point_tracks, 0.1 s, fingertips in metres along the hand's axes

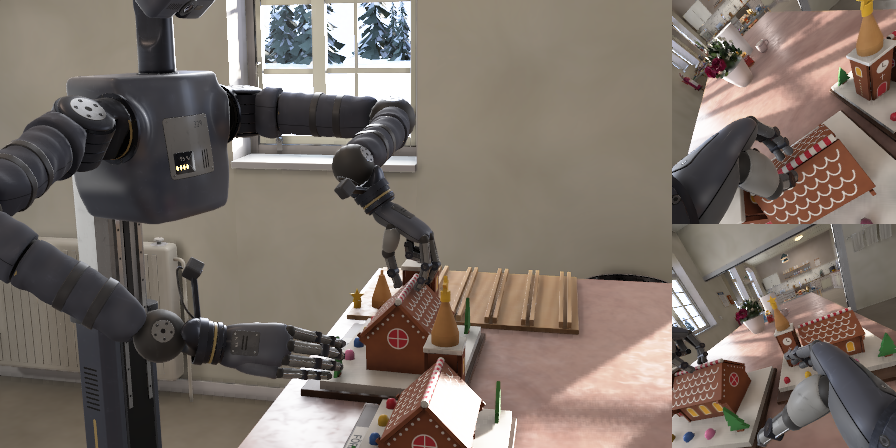R -45 185 1280, 58 27 77, 81 -9 -58, 96, tips 15 -12 123, 21 106 124, 4 106 125, -13 107 122, -28 104 102. L 125 98 1472, 1 98 19, -95 -5 32, 21, tips 16 -29 124, 24 -65 126, 6 -65 126, -10 -40 61, -22 -40 54. Base. Camera 1480, -2 -98 -22
0: (252.3, 332.5, 1.188)
1: (275.1, 347.0, 1.314)
2: (336.4, 346.4, 1.247)
3 thumb: (0.015, -0.012, 0.123)
4 index: (0.021, 0.106, 0.124)
5 middle: (0.004, 0.106, 0.125)
6 ring: (-0.013, 0.107, 0.122)
7 little: (-0.028, 0.104, 0.102)
10: (408.2, 211.2, 1.450)
11: (396.1, 279.2, 1.479)
12: (419.3, 281.0, 1.465)
13 thumb: (0.016, -0.029, 0.124)
14 index: (0.024, -0.065, 0.126)
15 middle: (0.006, -0.065, 0.126)
16 ring: (-0.010, -0.040, 0.061)
17 little: (-0.022, -0.040, 0.054)
base: (0.000, 0.000, 0.000)

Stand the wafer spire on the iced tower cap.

10: (407.7, 198.9, 1.447)
11: (386.0, 266.6, 1.481)
12: (428.6, 269.7, 1.457)
13 thumb: (0.015, -0.008, 0.124)
14 index: (0.024, -0.086, 0.126)
15 middle: (0.006, -0.086, 0.126)
16 ring: (-0.010, -0.040, 0.062)
17 little: (-0.021, -0.040, 0.059)
